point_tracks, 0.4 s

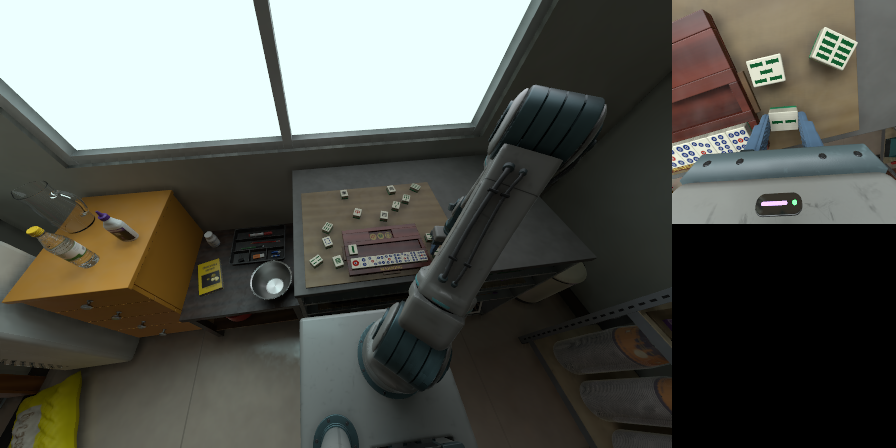R 374 99 808, 0 61 79, 100 7 -5, 39. Base. Camera 735, 0 -61 -79
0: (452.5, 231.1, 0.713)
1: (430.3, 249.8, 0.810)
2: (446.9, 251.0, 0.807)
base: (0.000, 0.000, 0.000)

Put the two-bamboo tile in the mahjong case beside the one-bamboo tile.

0: (449.5, 223.2, 0.682)
1: (428.2, 242.9, 0.780)
2: (442.8, 245.5, 0.774)
